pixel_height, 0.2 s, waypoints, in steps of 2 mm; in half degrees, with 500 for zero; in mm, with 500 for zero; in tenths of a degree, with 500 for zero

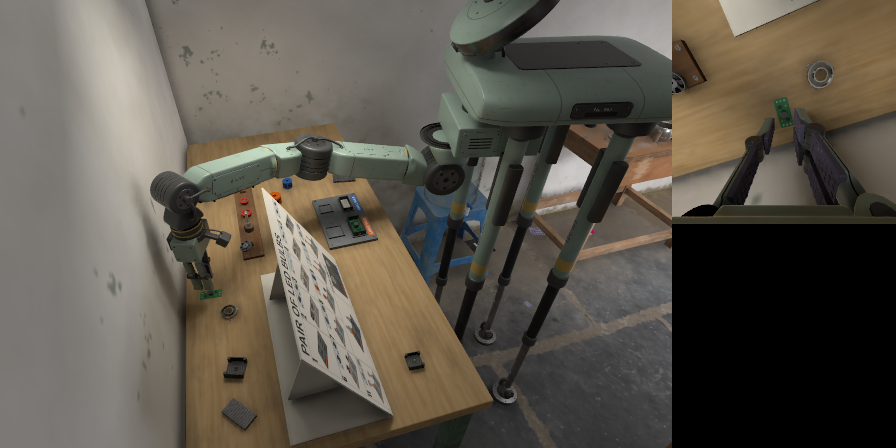R -324 716 649, 0 100 0, -8 0 -100, 24. Base. Camera 1657, -2 65 76, 100 3 0

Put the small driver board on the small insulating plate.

R205278468499500500500 B500500500
